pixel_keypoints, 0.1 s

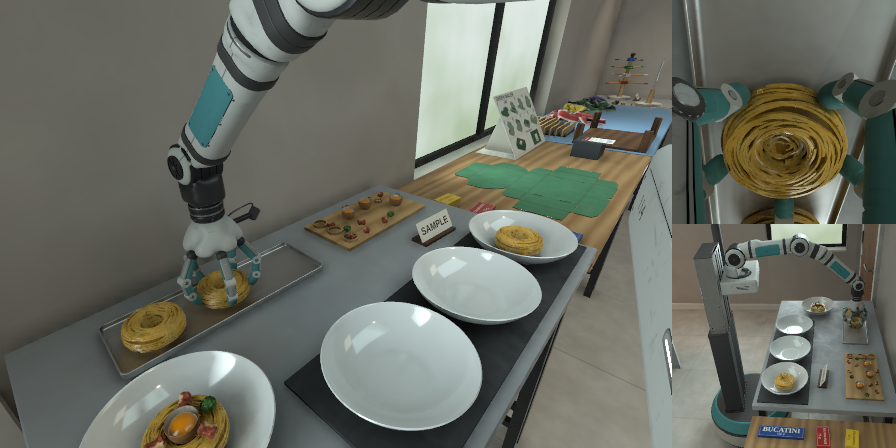R -226 118 707, 3 88 47, -7 47 -88, 95, tips 0 -54 147, 52 -17 147, 32 45 147, -33 46 146, -53 -17 147. Base. Camera 456, -3 -89 -46

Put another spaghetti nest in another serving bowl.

R375500492395558483376602503t500505499i492503499m495492499r505493499l509503499 B500500500
